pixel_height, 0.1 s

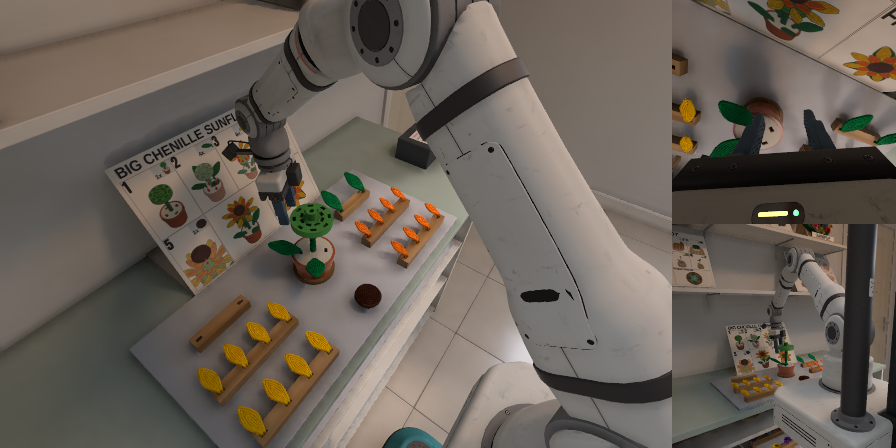R -96 514 548, 12 99 -2, 15 0 99, 49. Base. Camera 644, 1 71 70, 100 -2 0

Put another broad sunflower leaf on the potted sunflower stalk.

R303199120499528497500 B500500500
